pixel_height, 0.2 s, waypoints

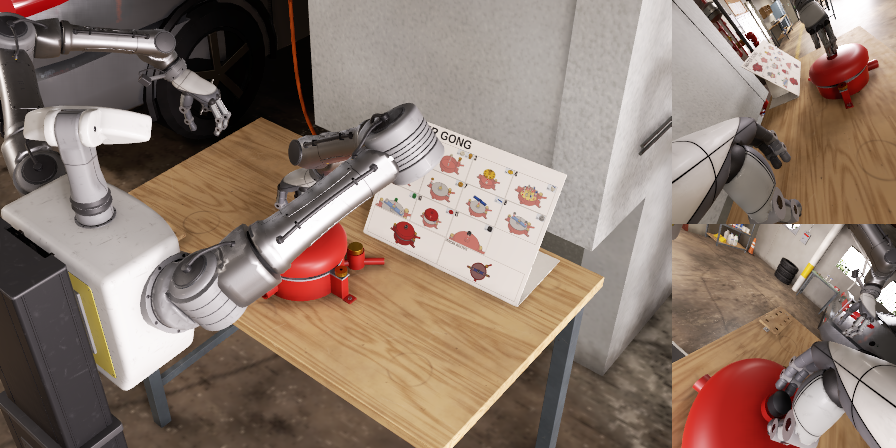R -118 1119 1435, 1 100 0, -81 1 58, 38, tips 14 23 134, 26 77 136, 7 77 136, -11 45 64. L -363 1095 1786, 0 100 0, -98 0 21, 49, tips 13 -18 134, 25 -84 135, 7 -83 135, -11 -43 71. Base. Camera 1273, -2 62 78, 100 3 0

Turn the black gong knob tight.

R299218154500455501502t500499500i500502500m500501500r500499506 L204127177500500500500t500500500i500500500m500500500r500500500 B500500500
